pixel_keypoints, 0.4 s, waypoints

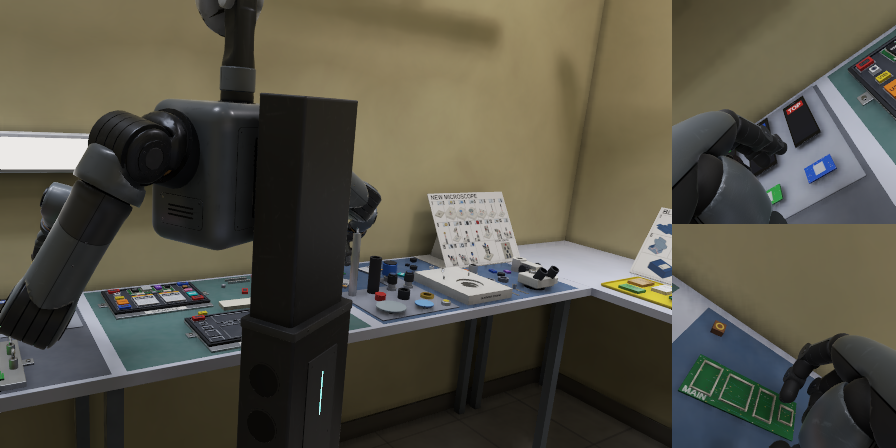R 16 136 1951, -7 98 21, -45 -22 87, 18, tips 17 22 107, 26 70 109, 6 44 75, -13 40 66. L -623 122 1288, -8 97 21, 63 21 -75, 96, tips 17 13 122, 29 -106 123, 6 -107 125, -18 -107 121. Base. Camera 588, 8 -97 -21

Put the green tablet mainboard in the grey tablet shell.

R494521511494574509488568513t500500500i500500500m500500499r500500500 L224502500t500500500r500500500 B500500500
